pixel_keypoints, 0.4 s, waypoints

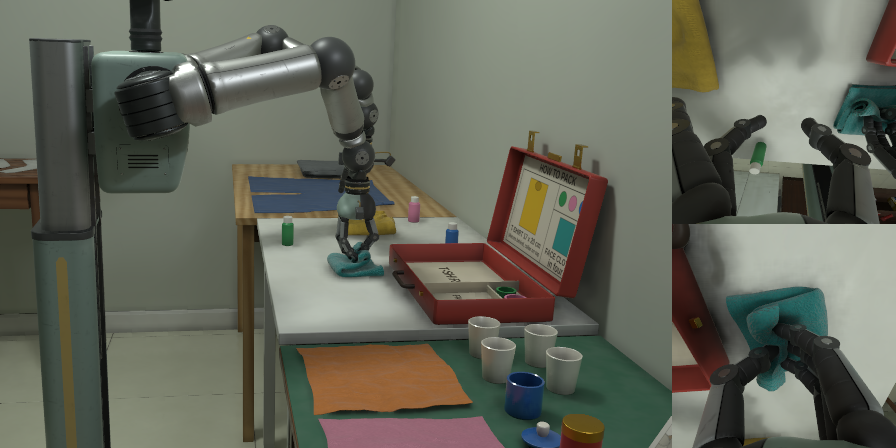R 45 67 1787, -3 97 24, -99 0 -14, 6, tips 0 -14 144, 23 -2 146, 0 9 148, -23 1 145. L 50 -55 1953, -8 96 25, 14 26 -95, 40, tips 0 30 145, 23 -103 129, 0 -28 147, -23 -102 129. Base. Camera 1312, 3 -97 -24

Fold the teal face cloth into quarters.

R520468500523541499515541500t500512495i500495497m500488495r500496498 L522400500520471498516462502t500500500i500500500m500500500r500500500 B500500500
